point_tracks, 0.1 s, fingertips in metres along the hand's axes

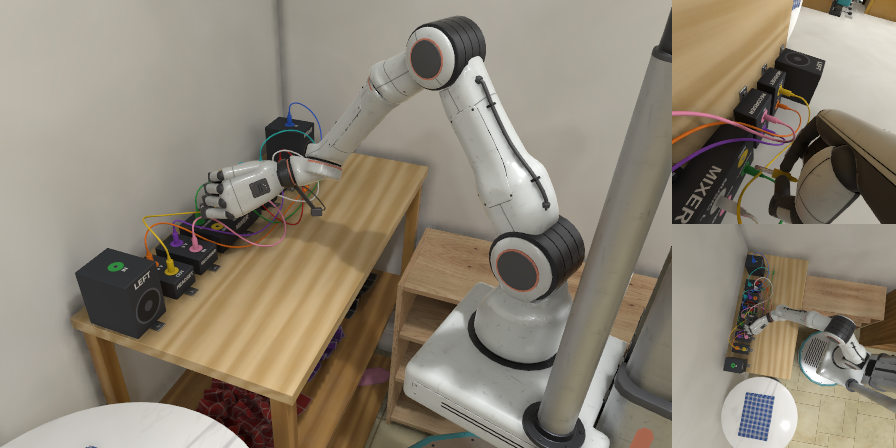R -294 -54 1285, -78 0 63, -56 45 -69, 0, tips 25 51 155, 26 78 157, 10 65 88, -14 62 79, -31 60 71. Base. Camera 1620, 1 -84 -55
0: (243.4, 198.2, 1.209)
1: (212.0, 198.0, 1.292)
2: (205.8, 201.7, 1.278)
3 thumb: (0.025, 0.051, 0.155)
4 index: (0.026, 0.078, 0.157)
5 middle: (0.010, 0.065, 0.088)
6 ring: (-0.014, 0.062, 0.079)
7 little: (-0.031, 0.060, 0.071)
base: (0.000, 0.000, 0.000)

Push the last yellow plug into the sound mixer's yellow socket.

0: (243.9, 199.9, 1.209)
1: (212.7, 200.6, 1.293)
2: (206.6, 204.2, 1.279)
3 thumb: (0.026, 0.061, 0.150)
4 index: (0.029, 0.067, 0.152)
5 middle: (0.010, 0.065, 0.087)
6 ring: (-0.014, 0.062, 0.078)
7 little: (-0.031, 0.060, 0.072)
